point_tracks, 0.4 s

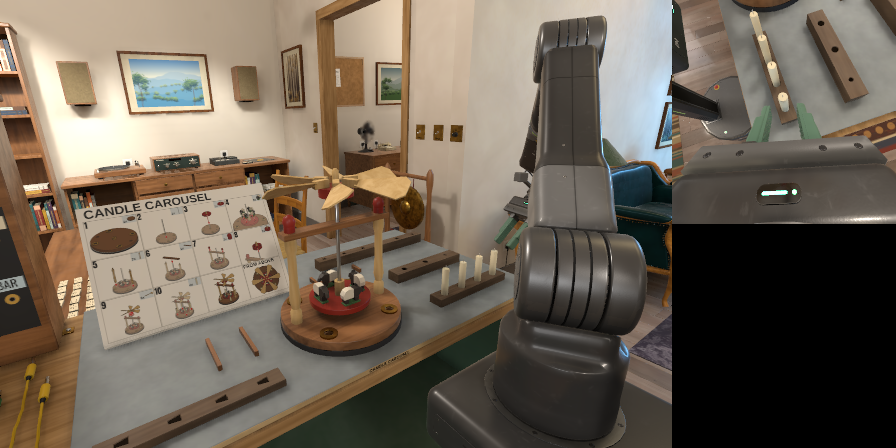R 439 45 922, -61 79 4, -30 -28 91, 35. Base. Camera 1319, -4 -95 -31
0: (533.9, 203.5, 0.917)
1: (512.5, 243.8, 0.897)
2: (497.0, 237.0, 0.947)
base: (0.000, 0.000, 0.000)

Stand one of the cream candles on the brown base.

0: (532.8, 204.9, 0.917)
1: (511.5, 245.3, 0.897)
2: (496.0, 238.4, 0.947)
